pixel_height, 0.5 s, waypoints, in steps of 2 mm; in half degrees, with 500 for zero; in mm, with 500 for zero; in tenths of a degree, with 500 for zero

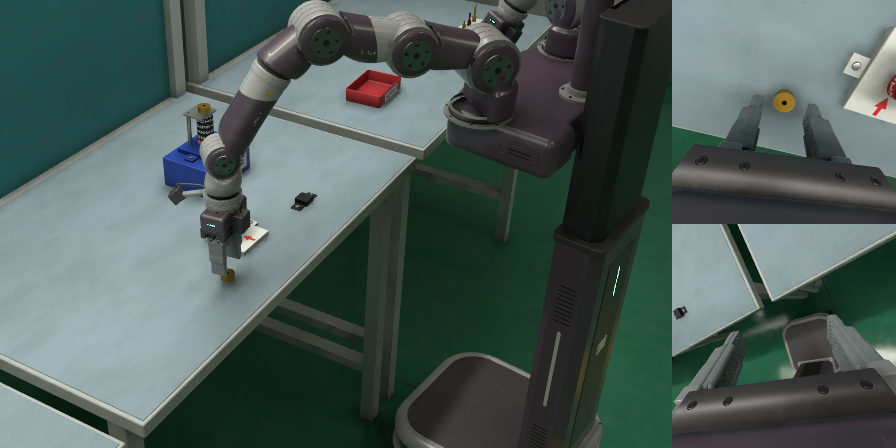R 347 866 1991, -43 90 2, 67 30 68, 94. L -181 1029 1425, 0 100 0, 37 -1 93, 48. Base. Camera 1925, 1 55 83, 100 -2 0

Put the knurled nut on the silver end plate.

R478061529 L226272433 B500500500
